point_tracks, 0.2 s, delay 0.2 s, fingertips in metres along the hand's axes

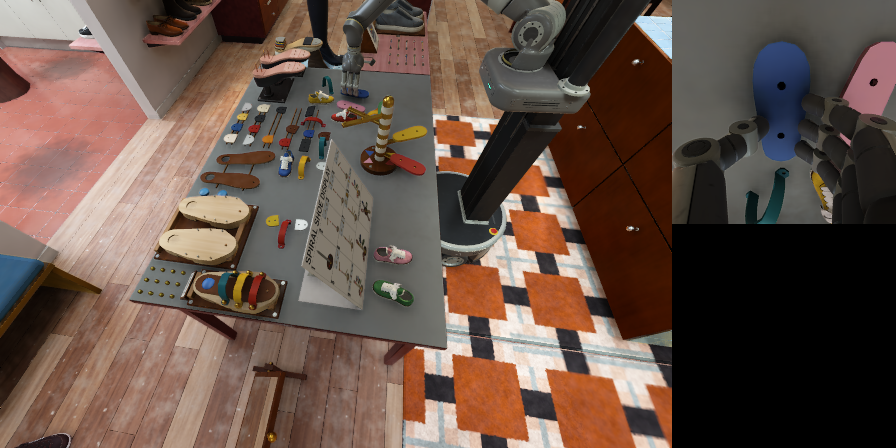R 83 -688 1419, 1 54 84, -29 81 -52, 32, tips 0 -29 176, 30 27 178, 0 26 178, -30 25 177. Base. Camera 858, -1 -55 -84
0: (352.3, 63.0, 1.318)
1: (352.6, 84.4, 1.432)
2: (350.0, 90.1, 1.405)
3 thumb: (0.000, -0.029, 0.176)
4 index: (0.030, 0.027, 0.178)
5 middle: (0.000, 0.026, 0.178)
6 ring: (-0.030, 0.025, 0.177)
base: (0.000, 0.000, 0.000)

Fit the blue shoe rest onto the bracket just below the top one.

0: (354.4, 53.7, 1.245)
1: (355.4, 78.2, 1.354)
2: (350.8, 81.6, 1.338)
3 thumb: (0.000, -0.015, 0.171)
4 index: (0.030, 0.019, 0.176)
5 middle: (0.000, 0.020, 0.176)
6 ring: (-0.030, 0.020, 0.176)
